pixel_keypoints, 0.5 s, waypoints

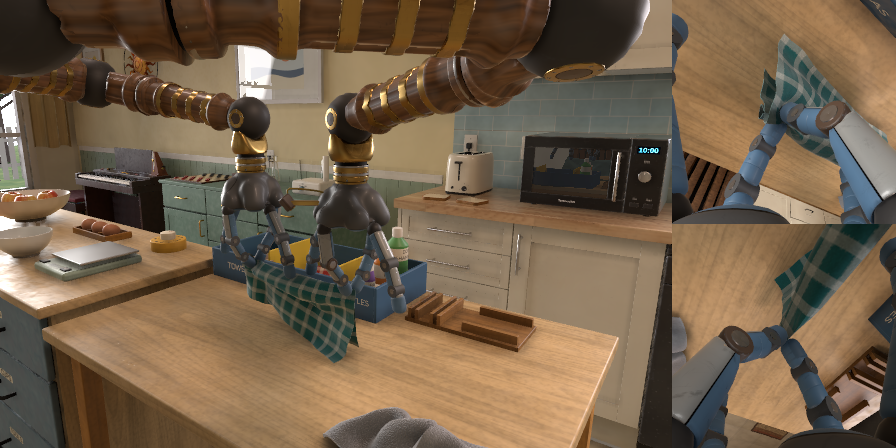R 25 105 848, 0 97 22, 78 -14 61, 0, tips 0 -9 180, 116 0 177, 0 10 180, -116 0 177. L -167 71 1003, 0 97 22, 72 -16 67, 0, tips 0 8 178, 116 0 177, -1 -11 178, -115 0 177. Base. Camera 437, 0 -97 -23

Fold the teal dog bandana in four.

R506513485501616485510611485t500529479i500500500m500460468r500500500 L408485487415569488406573488t500473481i500500500m501536471r500500500 B500500500
